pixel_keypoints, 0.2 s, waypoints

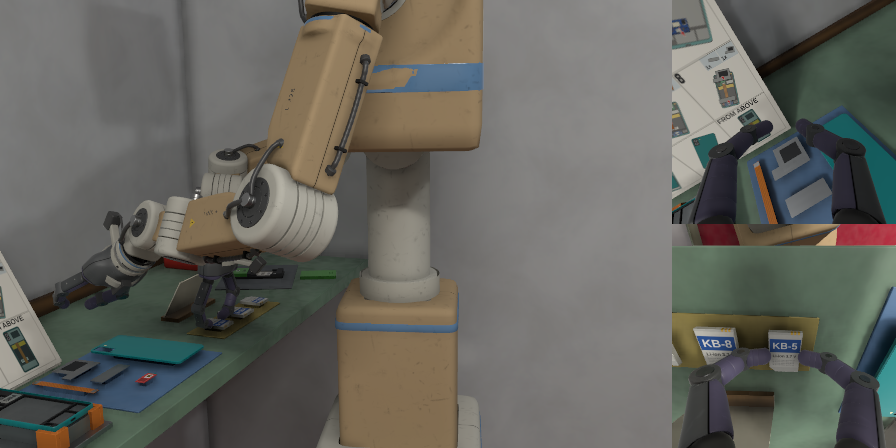R -212 175 1373, -9 96 25, -39 20 -90, 28, tips 0 -22 132, 0 22 132. L -391 119 1191, -66 48 58, 69 10 71, 26, tips 0 22 146, 0 -21 146. Base. Camera 456, -3 -98 -20

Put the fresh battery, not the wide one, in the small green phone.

R383544499384638494374646504t500500497i500495496 L282563500259615502228614499i500500500 B500500500
